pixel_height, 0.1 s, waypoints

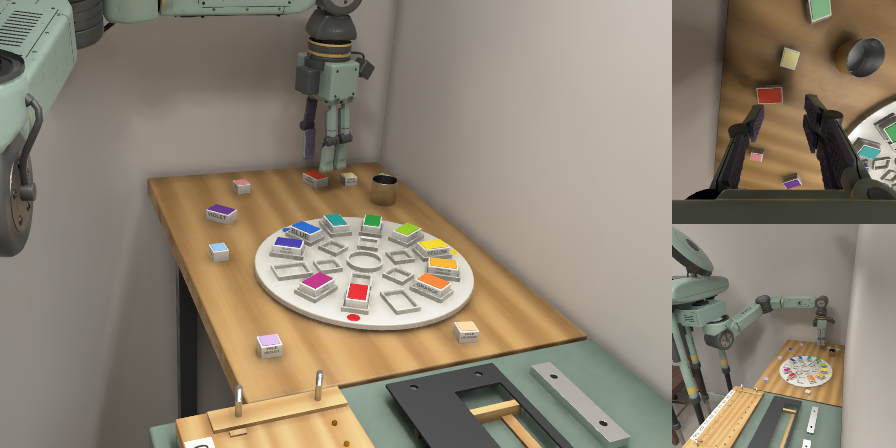R 7 377 1043, -1 100 0, 64 0 -77, 48. Camera 438, 4 43 90, 100 -8 0

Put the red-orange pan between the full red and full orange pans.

R317156046500497500500
